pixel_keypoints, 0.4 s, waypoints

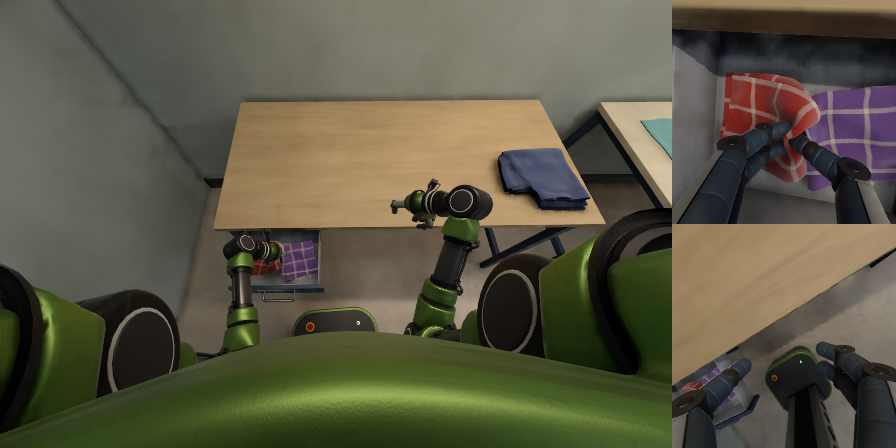R 227 -23 755, -1 24 97, 90 42 -9, 70, tips 0 -44 145, 12 42 146, -12 43 147. L -251 122 961, -12 21 97, 99 3 12, 0, tips 0 13 144, 12 -2 146, -12 -3 145. Base. Camera 1706, 0 -42 -91

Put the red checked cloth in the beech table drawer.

R584470500557478501585498499t500501500i500500500m500500500 L437541519443547516435547513t500489495i500510495m500508496 B500500500
